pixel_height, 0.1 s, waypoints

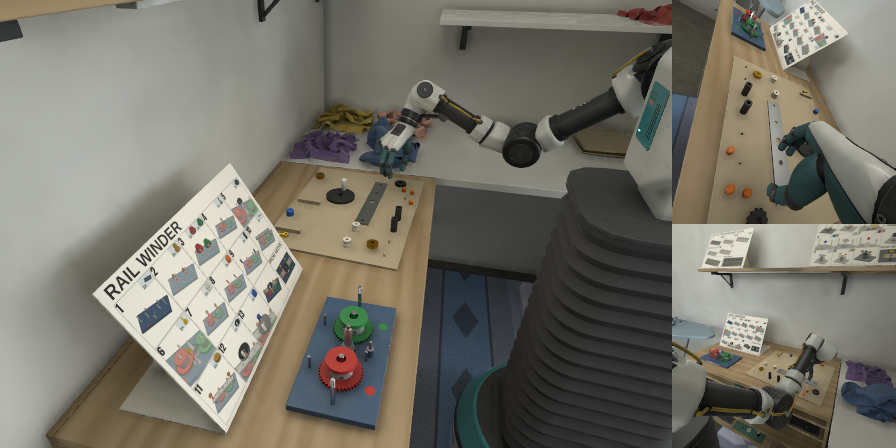R 181 552 1159, 0 100 0, -75 0 -66, 49, tips 15 14 124, 24 79 125, 6 79 125, -10 40 66, -21 39 59. Base. Camera 642, 0 54 84, 100 0 0

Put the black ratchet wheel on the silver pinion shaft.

R401169064499504501499t500500500r500500499l500500500 B500500500
